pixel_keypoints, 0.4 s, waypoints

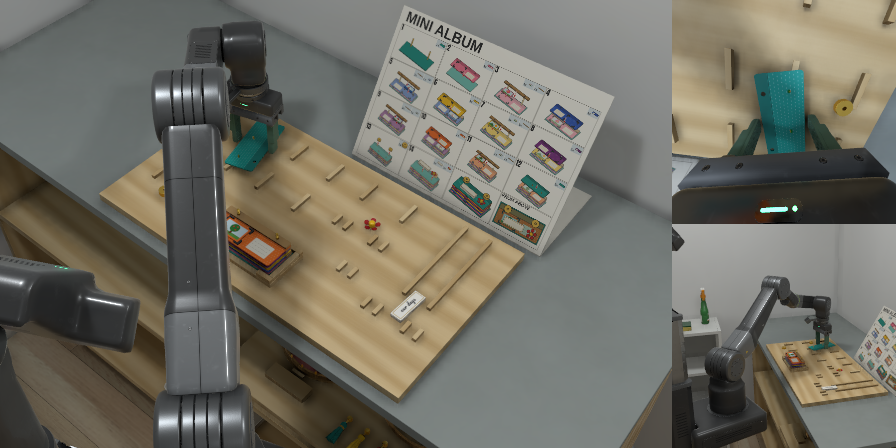R -157 -162 1653, 0 68 73, -91 -31 29, 68. Camera 1145, 0 -68 -74

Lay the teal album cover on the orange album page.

R414301500435382502403367499
